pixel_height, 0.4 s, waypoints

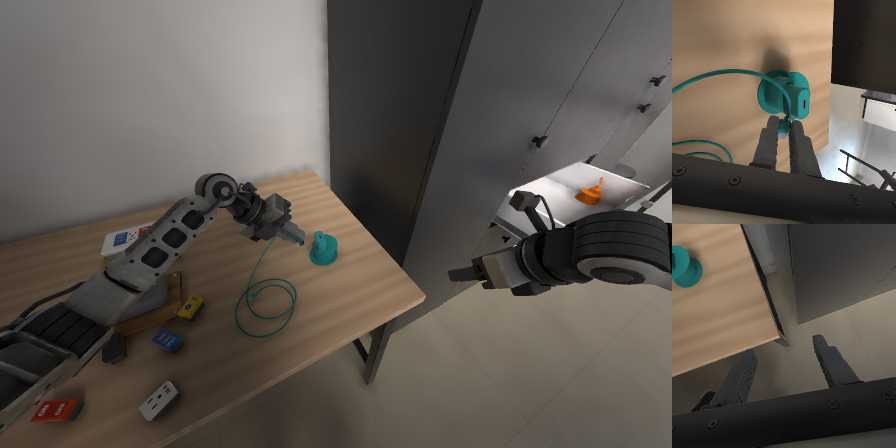R 252 355 267, -17 85 50, 94 0 33, 64. L -95 404 404, 59 78 21, 79 -61 2, 13. Base. Head 6 42. Camera 625, 0 67 74, 100 0 0

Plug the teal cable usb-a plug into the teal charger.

R471269270 L304229232541542500487 B500500500 E500500
